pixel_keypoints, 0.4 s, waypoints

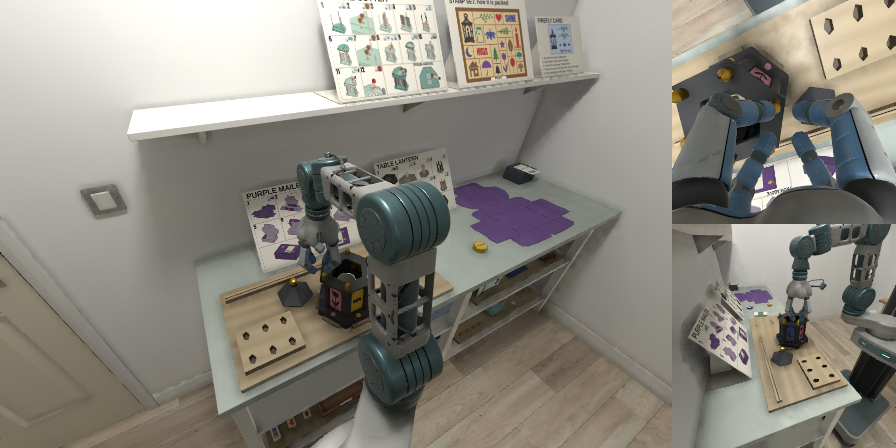R -44 107 764, -1 82 58, -77 -37 52, 33, tips 0 -26 157, 26 0 158, 0 26 157, -26 0 157. Base. Camera 752, 0 -81 -58

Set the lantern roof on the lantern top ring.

R459504571466562559458546569i501500500m500500500r500500500 B500500500
